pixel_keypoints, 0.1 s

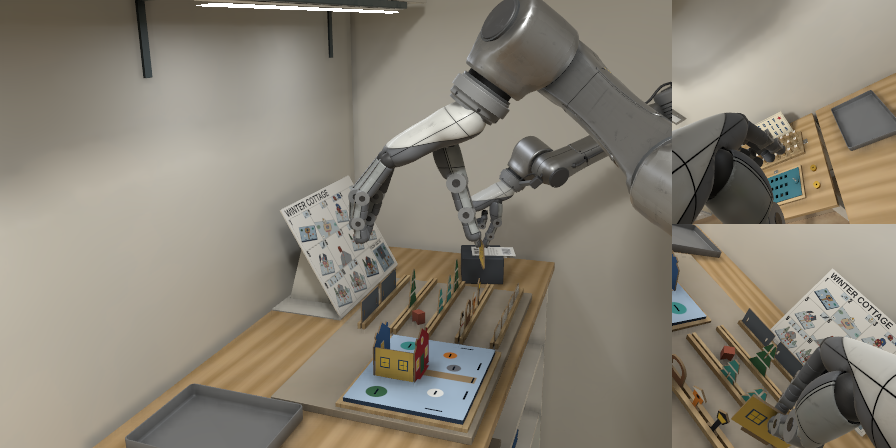R 347 42 1612, 0 96 27, -100 -2 9, 0, tips 17 43 134, 18 58 136, 7 47 73, -11 45 64. L 93 5 771, 4 96 27, 99 0 -14, 104, tips 9 10 133, 25 -112 135, 6 -113 135, -11 -113 131. Base. Camera 1465, -3 -96 -27

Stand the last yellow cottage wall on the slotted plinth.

R638452478641528479629527476t501504498i500495498m500501499r500500499 L579349499634506500526506500 B500500500
